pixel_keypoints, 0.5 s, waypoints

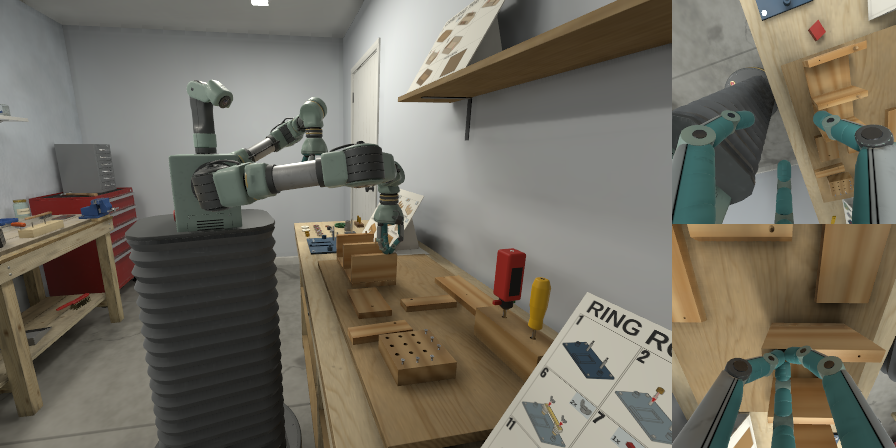R 169 81 1055, 2 97 23, -94 -6 33, 0, tips 0 -7 147, 10 3 147, -6 2 147. L -75 -156 1172, 1 97 22, 93 -9 36, 76, tips 0 46 147, 39 -23 147, -40 -23 146. Base. Camera 462, -1 -97 -22

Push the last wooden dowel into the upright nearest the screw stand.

R551476501552530501549529498t500508496i487495495m510496495 L479383500491433498468435502t500501500i500500500m500500500 B500500500
